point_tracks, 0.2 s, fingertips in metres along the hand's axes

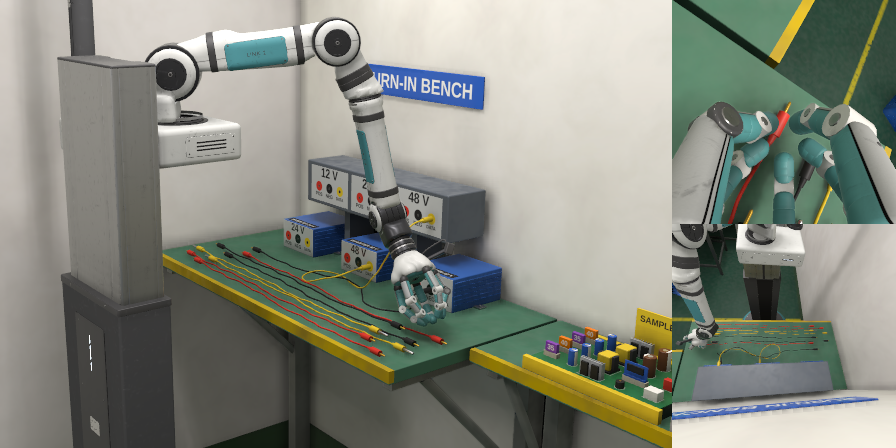R 209 201 1994, 37 88 -31, -91 27 -31, 26, tips 0 -21 146, 20 -7 147, 12 17 146, -13 17 146, -20 -7 146. Base. Camera 752, 1 -97 -25
0: (409.3, 265.9, 2.031)
1: (440.0, 311.7, 2.001)
2: (421.4, 318.1, 1.986)
3 thumb: (0.000, -0.021, 0.146)
4 index: (0.020, -0.007, 0.147)
5 middle: (0.012, 0.017, 0.146)
6 ring: (-0.013, 0.017, 0.146)
7 little: (-0.020, -0.007, 0.146)
base: (0.000, 0.000, 0.000)

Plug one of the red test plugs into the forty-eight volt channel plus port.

0: (411.4, 275.8, 2.026)
1: (442.4, 321.8, 1.996)
2: (423.7, 328.3, 1.982)
6 ring: (-0.013, 0.018, 0.146)
